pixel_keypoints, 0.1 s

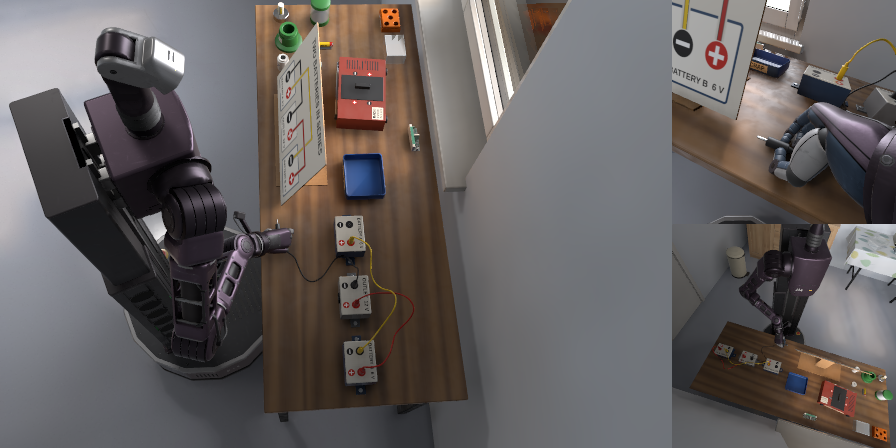R -151 21 1608, -6 -11 99, 100 -7 5, 1, tips 16 27 89, 16 45 91, 6 36 60, -8 34 53, -18 33 48. Base. Camera 1503, 7 -37 -92

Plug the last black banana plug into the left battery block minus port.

R441518498441510498446510498t503527482i506477479m500500497r500500499l501500499 B500500500
